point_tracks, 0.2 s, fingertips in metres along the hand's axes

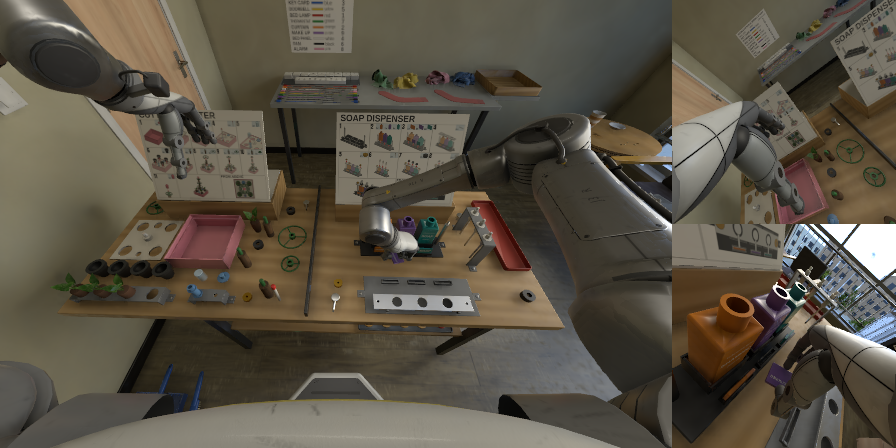R 196 106 733, -1 64 77, 98 -16 14, 16, tips 16 29 122, 17 74 124, 7 48 71, -11 45 63. L -285 -144 460, 0 64 77, 0 77 -64, 104, tips 9 10 133, 25 -112 135, 6 -113 135, -11 -113 131. Base. Head 0 50. Camera 687, 0 -64 -77
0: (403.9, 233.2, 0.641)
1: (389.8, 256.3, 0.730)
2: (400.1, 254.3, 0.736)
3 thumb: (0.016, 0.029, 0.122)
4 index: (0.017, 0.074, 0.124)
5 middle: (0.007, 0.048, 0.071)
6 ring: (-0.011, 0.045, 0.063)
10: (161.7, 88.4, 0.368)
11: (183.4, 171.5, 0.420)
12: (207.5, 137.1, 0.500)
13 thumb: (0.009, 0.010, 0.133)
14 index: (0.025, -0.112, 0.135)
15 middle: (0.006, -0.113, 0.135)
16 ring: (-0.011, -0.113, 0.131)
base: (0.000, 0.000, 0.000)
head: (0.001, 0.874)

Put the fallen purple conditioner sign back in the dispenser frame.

0: (409.0, 219.7, 0.603)
1: (395.7, 245.3, 0.694)
2: (402.1, 244.4, 0.696)
3 thumb: (0.016, 0.036, 0.121)
4 index: (0.019, 0.067, 0.121)
5 middle: (0.007, 0.049, 0.068)
6 ring: (-0.011, 0.046, 0.062)
10: (161.9, 88.4, 0.368)
11: (183.5, 171.5, 0.421)
12: (207.6, 137.0, 0.500)
head: (0.002, 0.873)
